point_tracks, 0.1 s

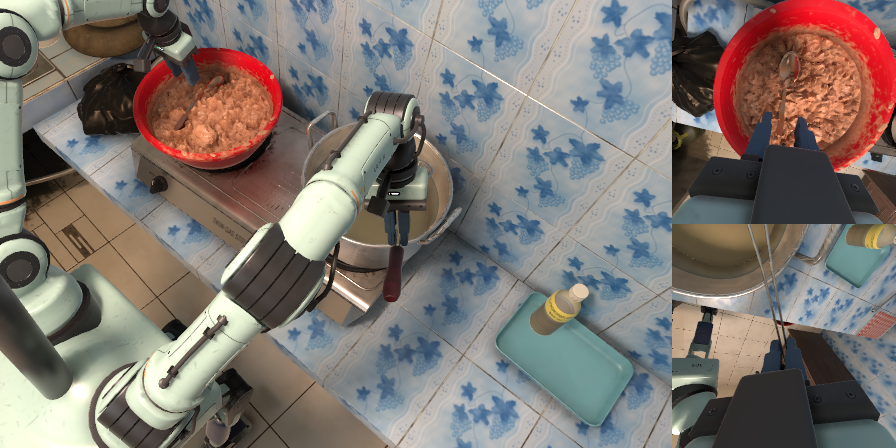R 103 18 883, 12 75 65, 98 2 -20, 10. L -327 -327 1156, 5 37 93, 83 50 -24, 34. Camera 1169, 5 -49 -87
0: (393.9, 175.8, 0.805)
1: (388.2, 233.8, 0.886)
2: (406.3, 234.3, 0.880)
10: (165.5, 34.2, 1.044)
11: (194.1, 78.0, 1.149)
12: (175.1, 67.4, 1.162)

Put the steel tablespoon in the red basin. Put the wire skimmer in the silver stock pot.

0: (373.9, 150.6, 0.869)
1: (376.3, 212.4, 0.936)
2: (387.7, 211.2, 0.933)
10: (150.7, 18.5, 0.992)
11: (182.0, 66.0, 1.097)
12: (162.3, 54.9, 1.110)
